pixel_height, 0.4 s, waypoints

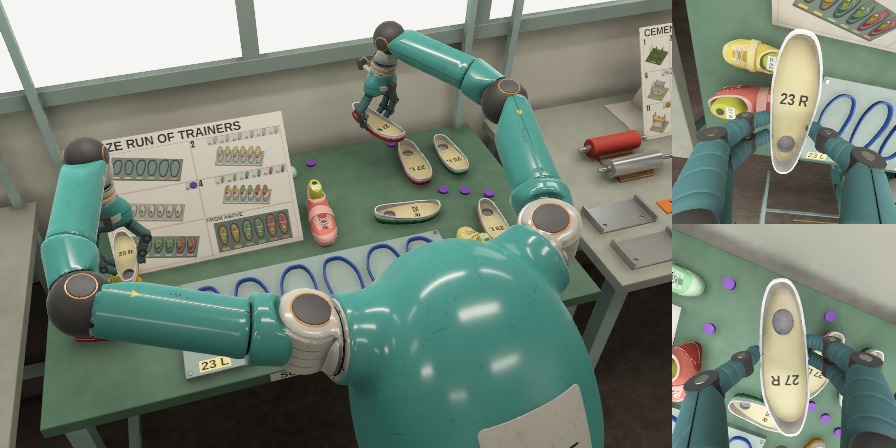R 74 862 1339, -13 98 15, 76 0 65, 46, tips 0 -32 146, 12 30 146, -12 32 147. L -431 862 845, 5 99 -10, 92 0 40, 36, tips 0 33 145, 12 -20 146, -12 -20 146. Base. Camera 1015, -1 67 74, 100 2 0

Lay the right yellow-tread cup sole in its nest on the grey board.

R372116154500500500485t500509498i500494499m500491498 L122261154500500500485t500488498i500510497m500506498 B495446529
